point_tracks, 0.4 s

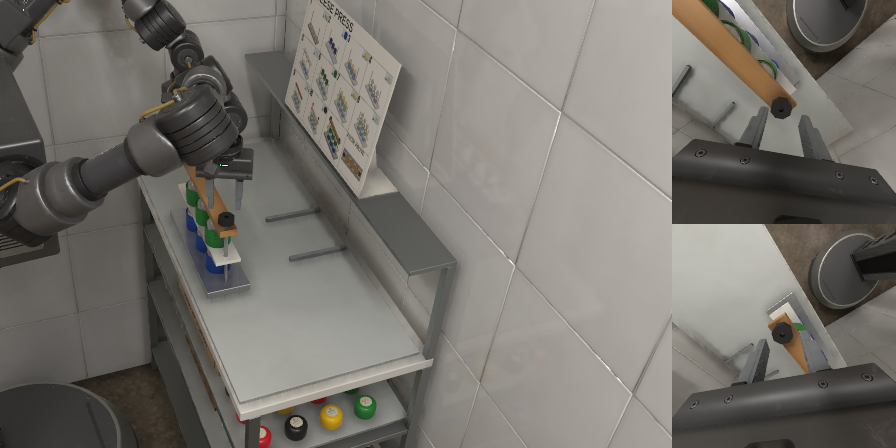R -228 -45 1626, -9 79 60, -100 -5 -8, 44. L -339 -205 1819, -9 79 60, -85 -38 38, 44. Base. Camera 1219, 9 -79 -60
0: (224.0, 151.6, 1.554)
1: (239.3, 201.9, 1.629)
2: (208.0, 200.3, 1.624)
10: (185.7, 86.8, 1.747)
11: (176.5, 129.1, 1.831)
12: (198.0, 138.4, 1.807)
base: (0.000, 0.000, 0.000)

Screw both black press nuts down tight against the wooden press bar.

0: (212.6, 152.4, 1.502)
1: (228.9, 204.3, 1.577)
2: (196.5, 202.7, 1.572)
10: (163.7, 79.2, 1.713)
11: (155.3, 122.6, 1.798)
12: (176.9, 132.0, 1.774)
